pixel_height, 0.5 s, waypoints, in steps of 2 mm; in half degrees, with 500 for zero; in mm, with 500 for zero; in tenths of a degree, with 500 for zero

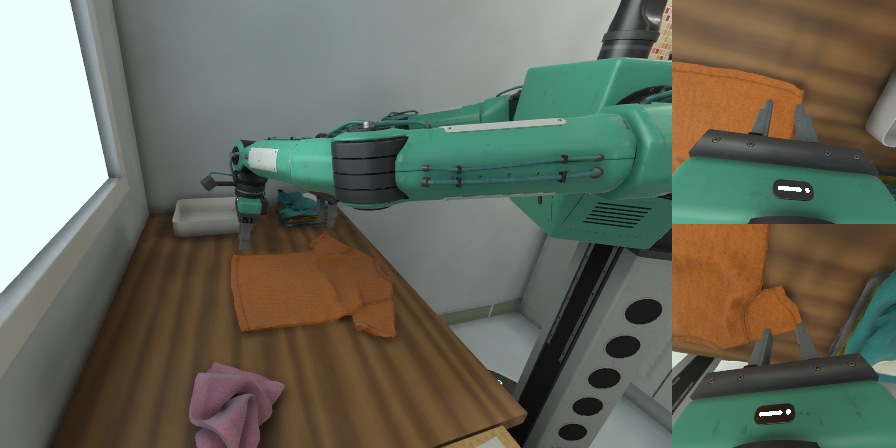R 0 373 848, 2 100 0, -65 2 76, 35. L -197 377 697, -13 99 -6, -34 1 94, 32. Base. Camera 1227, 3 41 91, 100 -8 0

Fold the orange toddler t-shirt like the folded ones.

R321232406495483497497 L237250405494500498497 B500500500
